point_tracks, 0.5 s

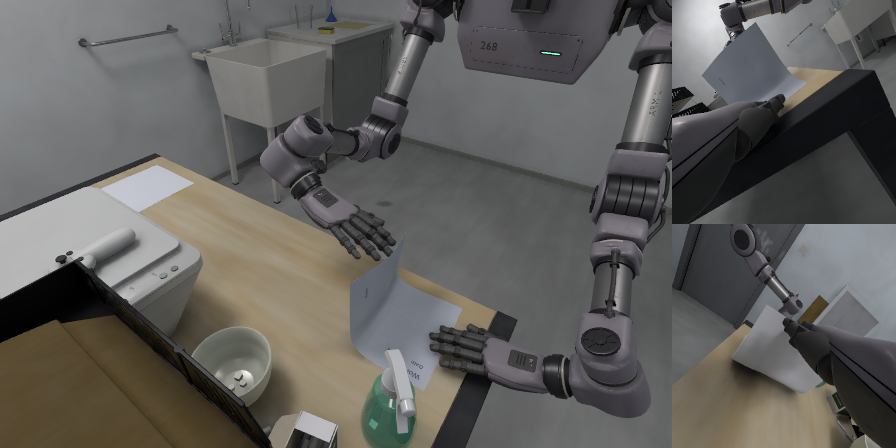R 28 49 732, 23 88 42, 73 12 -67, 29, tips 55 104 74, 30 143 97, 5 153 102, -20 145 98, -44 123 85. L 268 282 691, -31 63 71, 79 59 -17, 29, tips 55 -104 74, 30 -143 98, 5 -153 103, -20 -145 97, -44 -122 85. Base. Camera 1347, -1 -80 -61
0: (335.2, 193.0, 0.682)
1: (340.1, 245.3, 0.748)
2: (358.4, 249.4, 0.715)
3: (0.055, 0.104, 0.074)
4: (0.030, 0.143, 0.097)
5: (0.005, 0.153, 0.102)
6: (-0.020, 0.145, 0.098)
7: (-0.044, 0.123, 0.085)
10: (518.1, 346.8, 0.605)
11: (486.7, 379.3, 0.687)
12: (464.8, 362.4, 0.695)
13: (0.055, -0.104, 0.074)
14: (0.030, -0.143, 0.098)
15: (0.005, -0.153, 0.103)
16: (-0.020, -0.145, 0.097)
17: (-0.044, -0.122, 0.085)
base: (0.000, 0.000, 0.000)

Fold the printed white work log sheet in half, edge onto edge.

0: (304.0, 174.3, 0.709)
1: (311.5, 226.2, 0.776)
2: (327.5, 229.7, 0.742)
5: (0.005, 0.154, 0.102)
6: (-0.020, 0.144, 0.098)
7: (-0.044, 0.124, 0.084)
10: (515.3, 347.1, 0.612)
11: (484.1, 378.0, 0.694)
12: (468.5, 366.7, 0.701)
14: (0.029, -0.142, 0.097)
15: (0.005, -0.139, 0.116)
